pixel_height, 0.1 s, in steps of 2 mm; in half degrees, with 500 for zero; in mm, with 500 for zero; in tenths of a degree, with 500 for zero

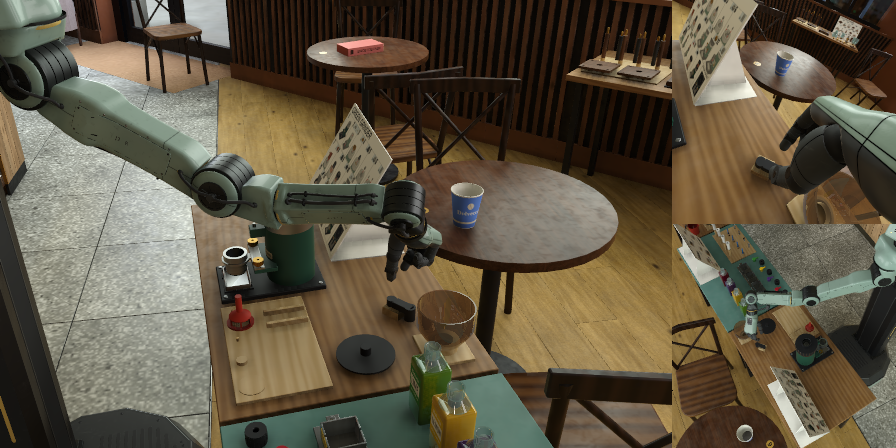R 125 746 1146, -23 96 13, 64 4 77, 16, tips 20 32 148, 21 80 150, 7 53 89, -13 48 80. Base. Camera 1680, 0 49 87, 100 1 0

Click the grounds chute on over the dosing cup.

R398275458t500500500i500500500m500500500r500500499 B500500500
